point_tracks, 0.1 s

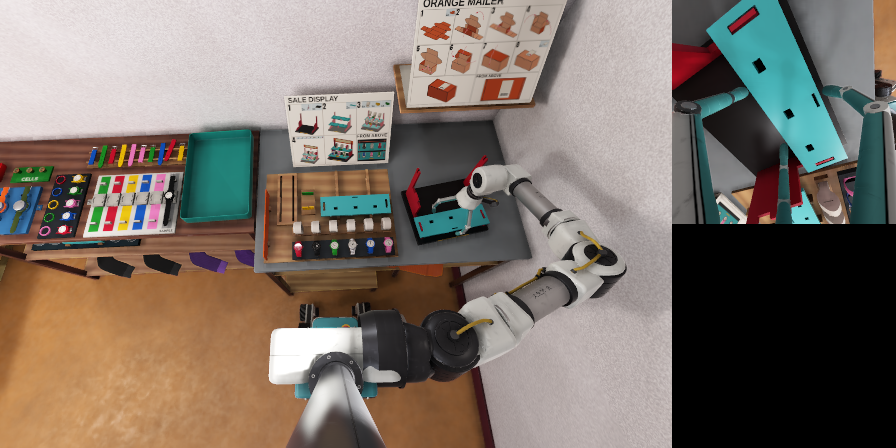R 449 -32 1191, -3 36 93, -74 62 -26, 123, tips 0 -67 200, 62 36 200, -57 33 200. Base. Camera 1155, -1 -36 -93
0: (463.3, 201.8, 1.079)
1: (461.8, 203.7, 1.209)
2: (438.3, 226.3, 1.172)
3: (0.000, -0.067, 0.200)
4: (0.062, 0.036, 0.200)
5: (-0.057, 0.033, 0.200)
base: (0.000, 0.000, 0.000)

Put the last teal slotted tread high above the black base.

0: (463.3, 201.8, 1.078)
1: (461.6, 203.7, 1.209)
2: (438.4, 226.0, 1.172)
3: (0.000, -0.068, 0.200)
4: (0.059, 0.034, 0.200)
5: (-0.058, 0.033, 0.200)
